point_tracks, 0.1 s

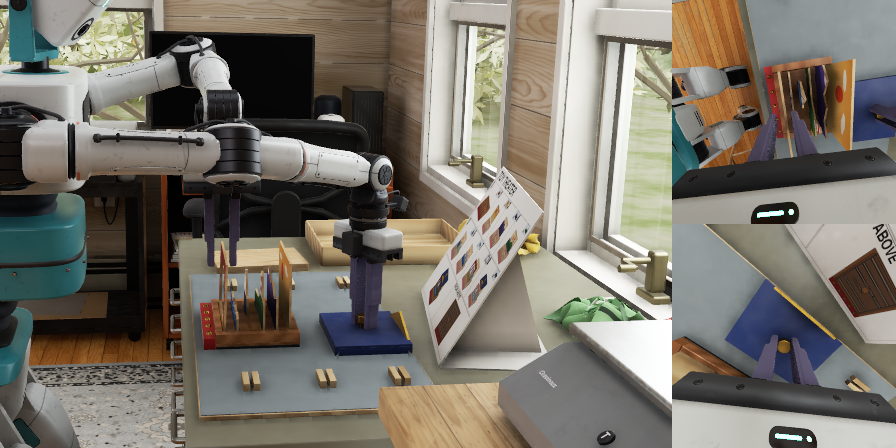R 49 165 1714, -3 97 22, 64 19 -75, 23. L -197 59 1707, -3 97 23, 99 -1 16, 26. Base. Camera 585, 3 -97 -22
0: (365.9, 251.1, 1.687)
1: (355.4, 315.1, 1.730)
2: (371.7, 321.5, 1.698)
10: (220.8, 188.8, 1.680)
11: (234.2, 256.9, 1.710)
12: (207.5, 257.4, 1.703)
base: (0.000, 0.000, 0.000)

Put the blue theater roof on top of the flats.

0: (366.2, 243.1, 1.684)
1: (357.4, 308.1, 1.723)
2: (370.2, 313.0, 1.698)
10: (220.8, 180.7, 1.677)
11: (234.3, 249.1, 1.707)
12: (207.5, 249.5, 1.700)
